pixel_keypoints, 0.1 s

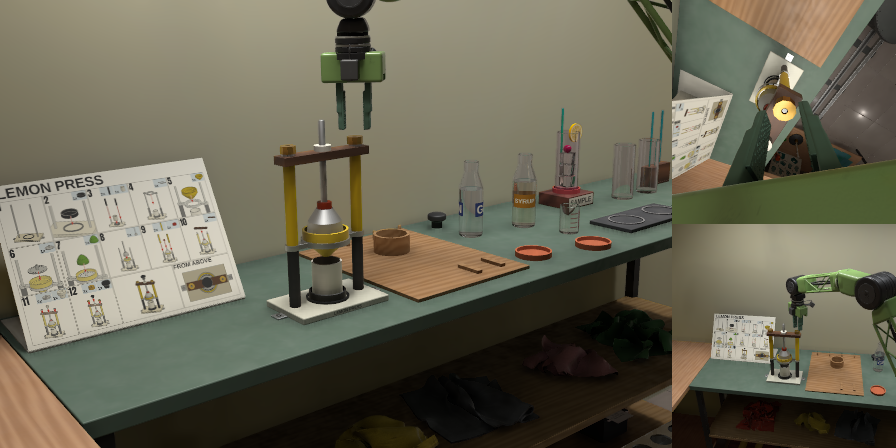R 35 -175 1494, 3 97 26, 98 2 -19, 35. Base. Camera 536, -3 -97 -25

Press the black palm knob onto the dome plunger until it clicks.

R520246512499344515544343510
